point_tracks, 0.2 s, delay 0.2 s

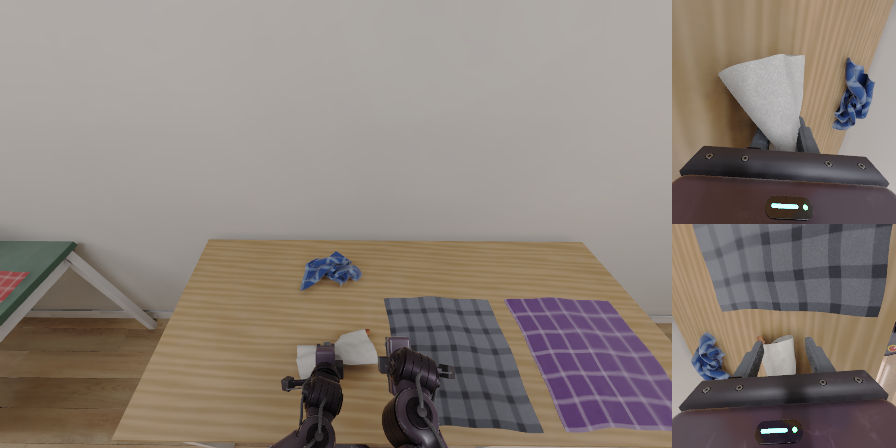R 140 349 646, 0 39 92, 0 92 -39, 59. L -27 373 730, 0 6 100, 0 -100 6, 31. Base. Head 0 45. Camera 1635, 0 -71 -71
0: (400.9, 364.8, 0.536)
1: (388.2, 341.9, 0.662)
2: (390.8, 376.8, 0.631)
10: (324.1, 373.9, 0.610)
11: (325.8, 342.6, 0.731)
12: (325.8, 360.7, 0.728)
base: (0.000, 0.000, 0.000)
head: (-0.002, 0.786)

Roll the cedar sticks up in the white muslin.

0: (402.6, 351.7, 0.553)
1: (389.1, 338.8, 0.676)
2: (392.3, 373.1, 0.635)
10: (324.3, 381.9, 0.611)
11: (325.9, 343.6, 0.727)
12: (326.0, 359.1, 0.733)
head: (-0.001, 0.786)
